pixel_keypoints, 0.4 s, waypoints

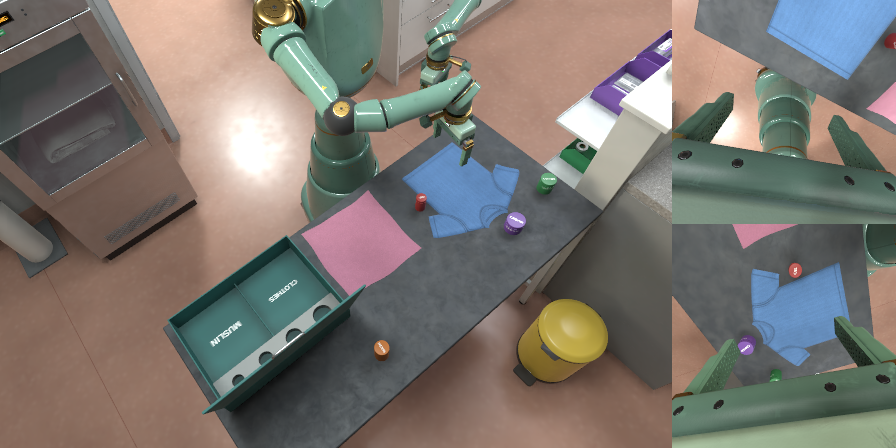R 315 -213 1338, 8 51 86, -49 -73 48, 110. L 309 -415 1542, 7 50 86, -60 71 -37, 110. Base. Camera 1398, -8 -50 -86

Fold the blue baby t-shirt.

R618339500627408500598362500 L600260500 B516516474
